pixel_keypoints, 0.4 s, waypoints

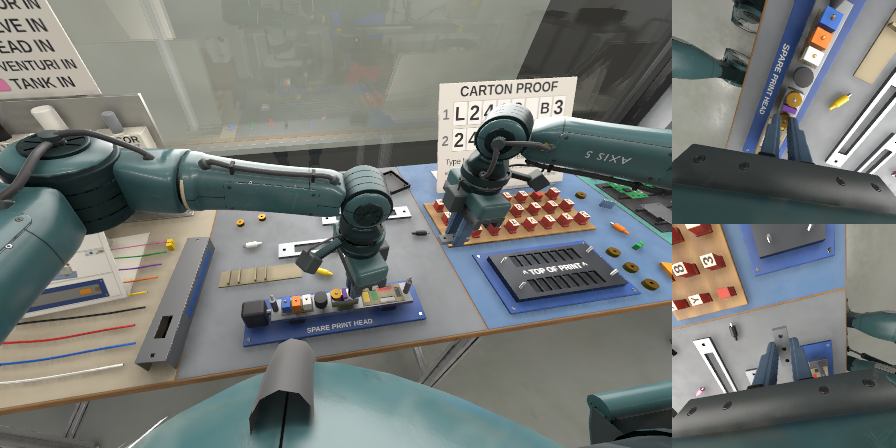R 231 22 509, 0 71 70, 16 70 -70, 17. L 33 114 476, -1 71 71, -32 -67 67, 11. Base. Head -8 45. Camera 1301, 0 -71 -71

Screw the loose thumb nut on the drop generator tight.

R641440500615509488620521512 L522524496510585486525596507 B500500500
